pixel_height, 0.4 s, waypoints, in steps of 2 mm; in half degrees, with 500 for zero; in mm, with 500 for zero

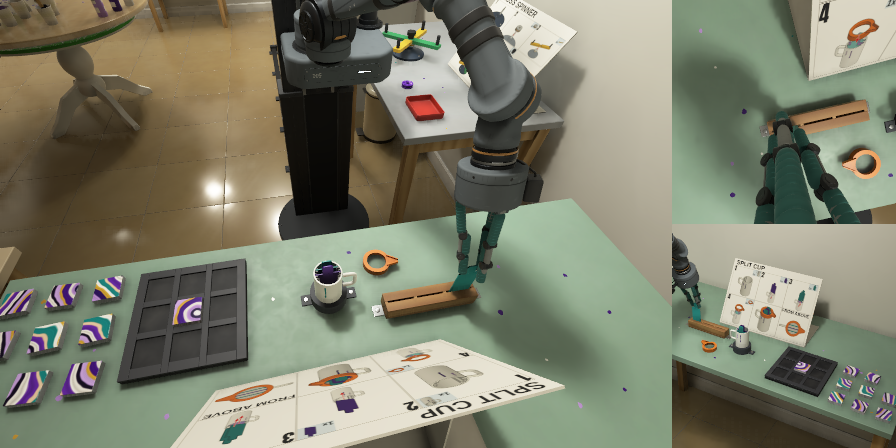R 255 504 322, 7 93 -36, -76 -19 -62, 24. Camera 1427, 0 76 65, 100 0 0

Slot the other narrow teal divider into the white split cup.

R472250489500500500494
